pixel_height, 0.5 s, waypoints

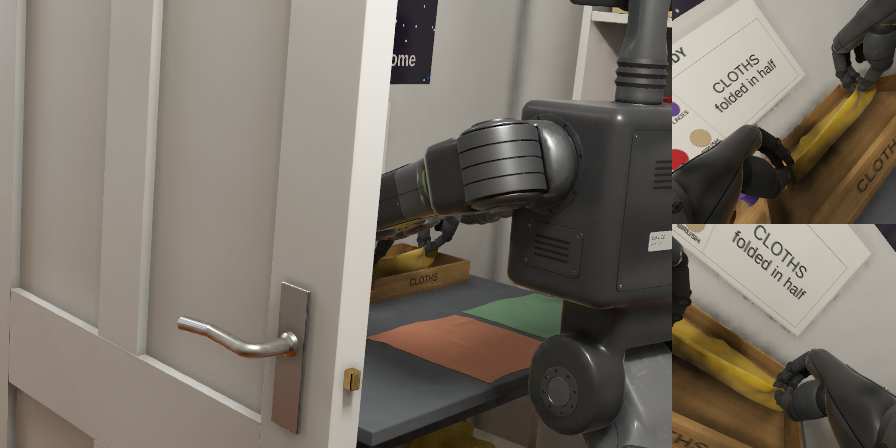R 230 473 2143, -29 91 29, -64 -41 65, 0, tips 17 45 122, 25 57 125, 5 53 124, -10 43 56, -22 42 51. L 97 480 1999, -20 91 36, 43 41 -80, 0, tips 16 -43 122, 24 -55 124, 6 -54 124, -10 -43 56, -22 -42 51. Base. Camera 537, 2 20 98, 100 -8 0

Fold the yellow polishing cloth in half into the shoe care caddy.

R436256047495500496501t500515493i497489496m500493496r500500500l501499501 L372269045494500497500t501484493i498509496m500508496r500500500l500500500 B500500500
